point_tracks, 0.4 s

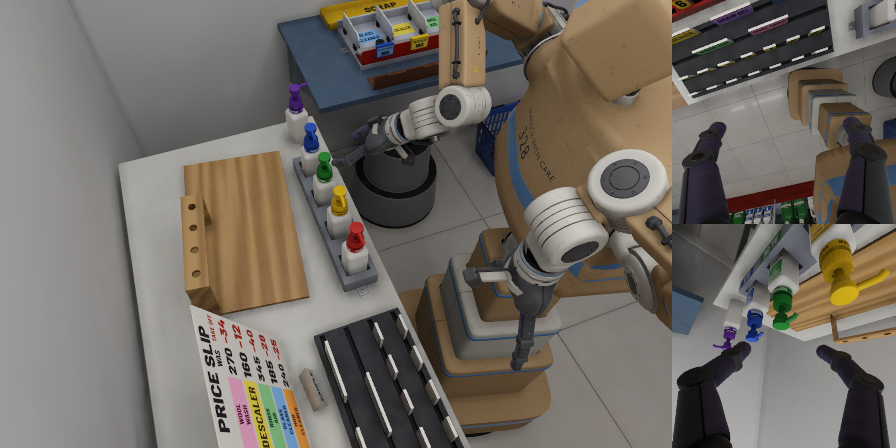R 24 -165 1049, -62 11 78, -48 72 -49, 73, tips 0 -45 146, 0 45 146. L 250 136 720, 0 56 83, -8 -82 56, 126, tips 0 75 146, 0 -74 147. Base. Camera 1876, 0 -56 -83
0: (384.4, 133.2, 0.956)
1: (355.9, 133.9, 1.072)
2: (335.7, 161.5, 1.026)
3: (0.000, -0.045, 0.146)
4: (0.000, 0.045, 0.146)
10: (528.4, 275.6, 0.621)
11: (488.9, 270.6, 0.761)
12: (516.2, 361.4, 0.679)
13: (0.000, 0.075, 0.146)
14: (0.000, -0.074, 0.147)
base: (0.000, 0.000, 0.000)

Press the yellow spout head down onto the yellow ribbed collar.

0: (370.8, 127.7, 0.939)
1: (352.0, 150.4, 1.055)
2: (335.1, 163.6, 1.022)
3: (0.000, -0.025, 0.144)
4: (0.000, 0.019, 0.143)
10: (528.6, 275.6, 0.621)
11: (488.9, 270.7, 0.761)
12: (516.3, 361.5, 0.679)
